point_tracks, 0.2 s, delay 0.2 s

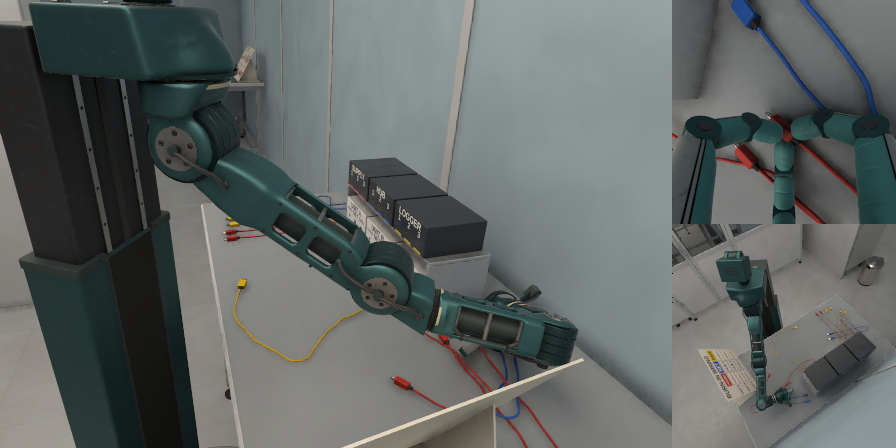R 279 232 912, -13 53 84, 14 85 -51, 11, tips 0 -11 137, 14 8 138, -12 7 138. Base. Camera 596, 3 -90 -42
0: (501.2, 318.6, 0.811)
1: (472.8, 332.3, 0.920)
2: (477.4, 347.3, 0.905)
3: (0.000, -0.011, 0.137)
4: (0.014, 0.008, 0.138)
5: (-0.012, 0.007, 0.138)
base: (0.000, 0.000, 0.000)

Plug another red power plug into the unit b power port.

0: (500.2, 319.2, 0.814)
1: (472.2, 335.1, 0.920)
2: (475.1, 344.9, 0.910)
3: (0.000, -0.006, 0.134)
4: (0.008, 0.005, 0.134)
5: (-0.006, 0.003, 0.133)
